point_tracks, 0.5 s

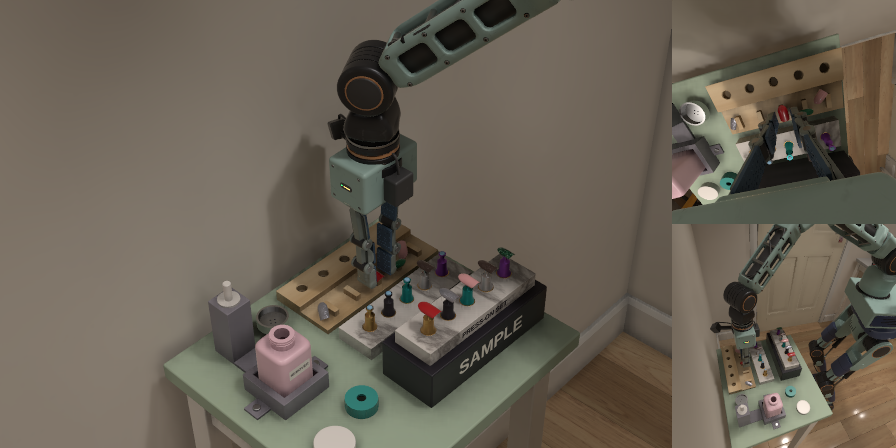R 52 52 1441, 5 78 63, 70 -47 53, 24. Base. Camera 990, -4 -78 -63
0: (373.4, 189.5, 1.365)
1: (363.9, 272.0, 1.429)
2: (387.2, 255.2, 1.453)
base: (0.000, 0.000, 0.000)

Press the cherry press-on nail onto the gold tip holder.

0: (369.3, 179.8, 1.362)
1: (360.0, 263.0, 1.426)
2: (383.4, 246.3, 1.449)
